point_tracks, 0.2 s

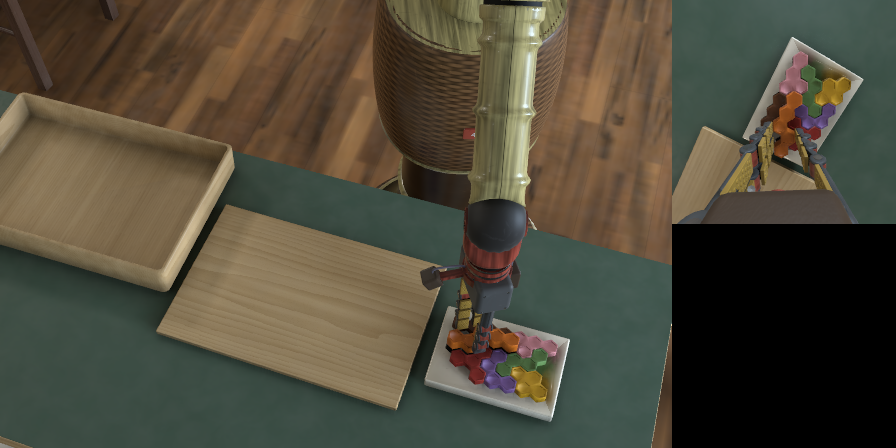R 215 164 1482, 2 60 80, 20 78 -59, 34. Camera 1350, -1 -61 -80
0: (482.1, 286.7, 1.386)
1: (469.0, 314.9, 1.498)
2: (479.2, 344.6, 1.465)

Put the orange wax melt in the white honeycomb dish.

0: (481.4, 289.0, 1.391)
1: (469.2, 319.0, 1.500)
2: (477.8, 344.4, 1.472)
